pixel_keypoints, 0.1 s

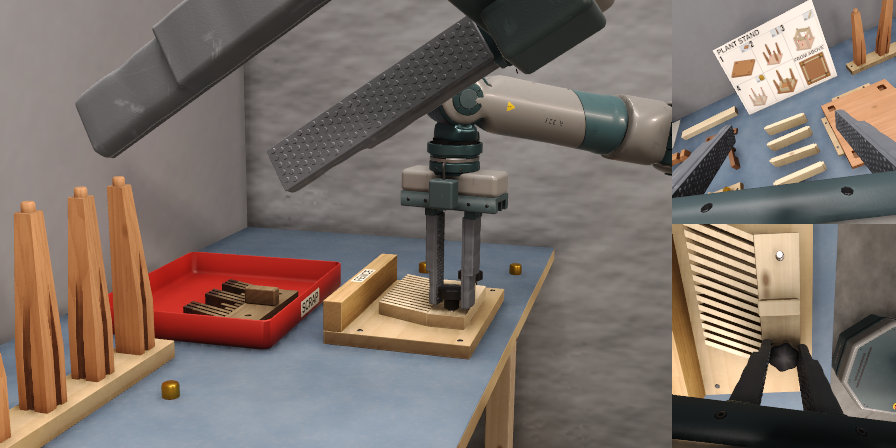R 151 94 1223, 1 98 20, 87 9 -48, 32. L -49 -36 403, -79 49 36, 44 6 90, 128. Base. Camera 397, 0 -98 -20

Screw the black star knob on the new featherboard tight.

R617471500596598509634613492 L619137500466405500274329500 B500500500
